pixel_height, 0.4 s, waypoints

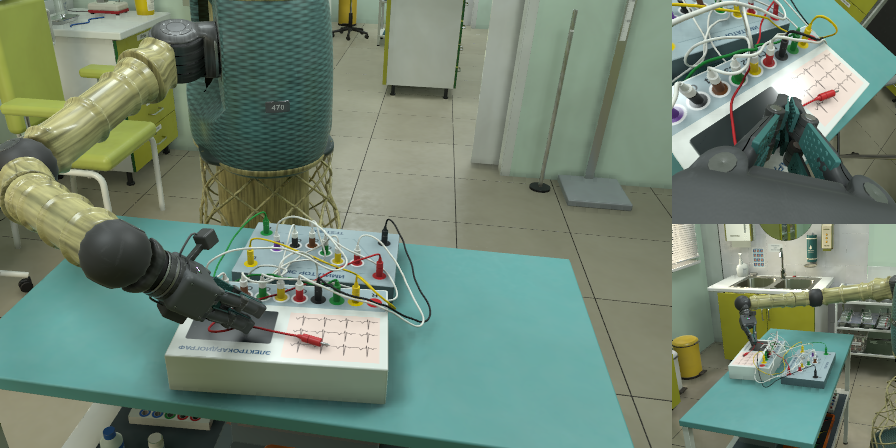R -126 553 722, 63 68 37, 51 0 -86, 2. Camera 664, 1 48 88, 100 -2 0

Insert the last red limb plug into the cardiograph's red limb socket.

R245313110500500500532
